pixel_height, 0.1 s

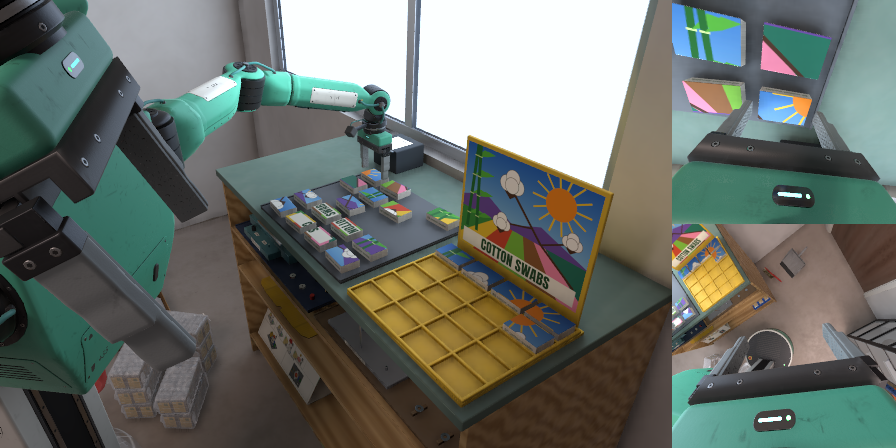R -95 153 226, 37 92 13, 15 8 -98, 110. L 86 627 1357, 0 100 1, -51 -1 86, 90. Base. Camera 673, -2 51 86, 100 5 0

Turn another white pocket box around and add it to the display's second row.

R174257520500500500500 L374172034500500500497 B500500500
